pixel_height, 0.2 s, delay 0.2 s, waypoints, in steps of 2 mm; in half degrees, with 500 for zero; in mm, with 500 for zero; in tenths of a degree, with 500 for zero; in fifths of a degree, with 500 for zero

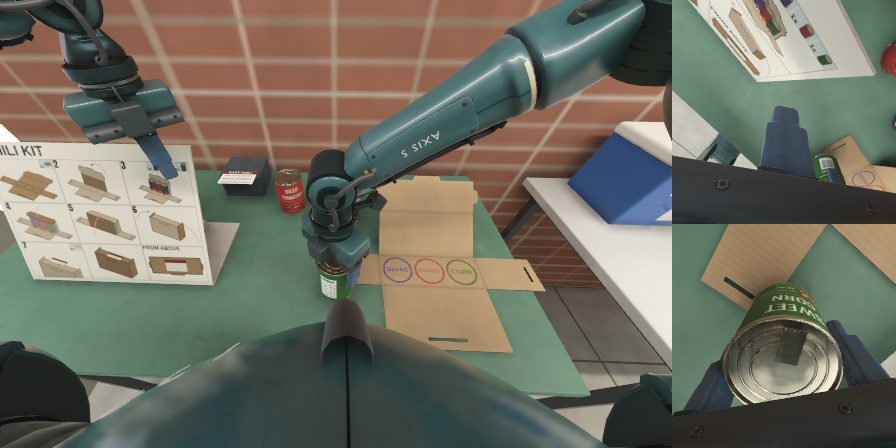R -1 389 235, 2 100 0, 73 -1 -69, 73. L -279 225 323, 0 100 0, 79 0 62, 0. Base. Head 2 48. Camera 1287, 0 74 67, 100 0 0

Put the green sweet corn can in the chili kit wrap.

R359257452500497500487 L167169531500499500500 B500500500 E499500
